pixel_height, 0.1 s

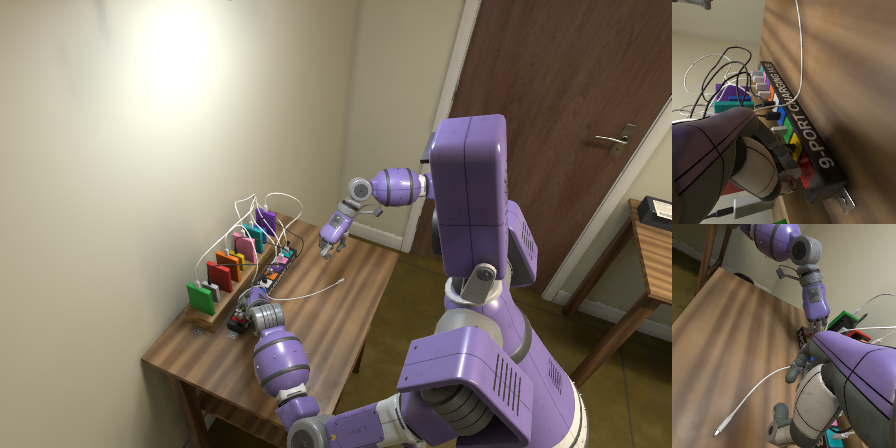R 66 929 903, -2 100 -2, -68 -3 -73, 16, tips 17 25 107, 17 69 108, 7 44 74, -10 40 66. L -190 987 716, -70 69 17, -30 -6 -95, 4, tips 15 -36 125, 25 -54 126, 6 -55 125, -10 -43 55. Base. Camera 1049, 5 66 75, 100 -8 0

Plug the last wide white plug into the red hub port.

R332254120500500500499t500500500i500500500m499500500r500501499 L239311061504500507496t501487496i498507497m500506497r500501501
